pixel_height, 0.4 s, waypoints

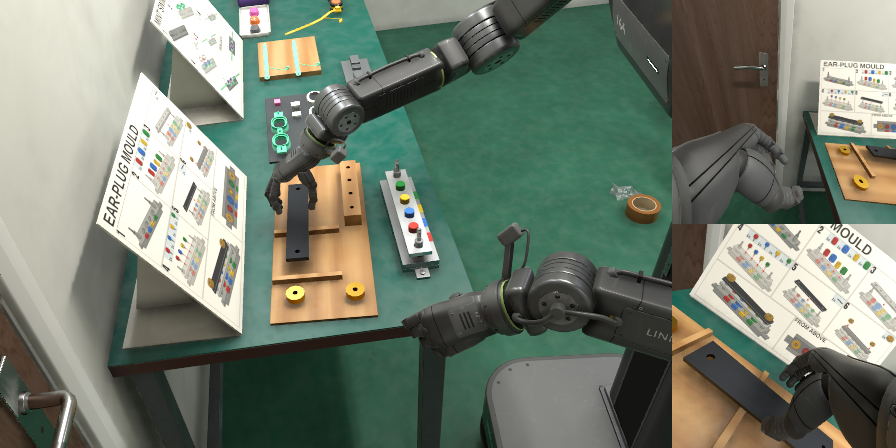R -130 759 917, 1 99 -14, -100 1 -5, 47, tips 12 10 105, 18 70 105, 3 69 105, -10 70 102, -23 71 92. L 69 660 556, -29 73 61, 90 0 43, 18, tips 12 -18 104, 13 -61 106, 5 -36 62, -9 -34 55, -18 -33 50. Base. Camera 812, -5 66 75, 100 7 0

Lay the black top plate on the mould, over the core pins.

R297216025500499500500t500500500i500499500m500500500r500501500l500500500 L423316152500500500501t500501500i500500500m500500500r500500499l500500500
